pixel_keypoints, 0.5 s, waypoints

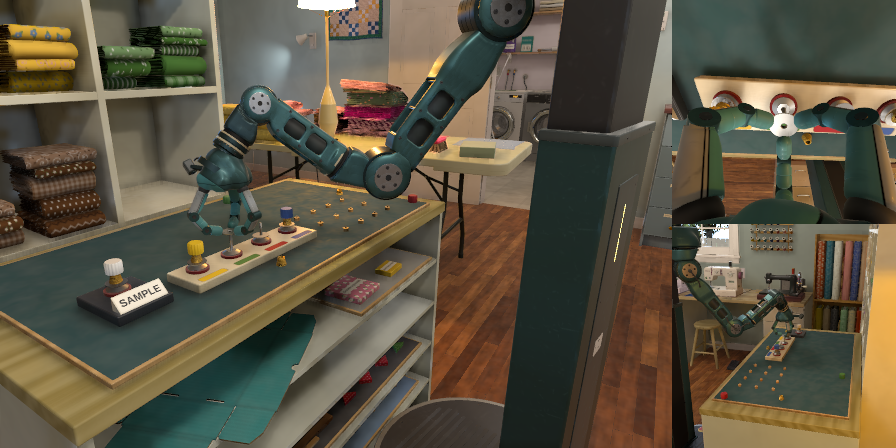R -199 19 873, 1 95 32, 88 -16 45, 26, tips 0 -22 135, 19 11 135, -19 11 135. Base. Camera 1145, -1 -95 -32

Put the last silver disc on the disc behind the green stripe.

R390442510385537511405531508t500500500i498499499m502499499 B500500500
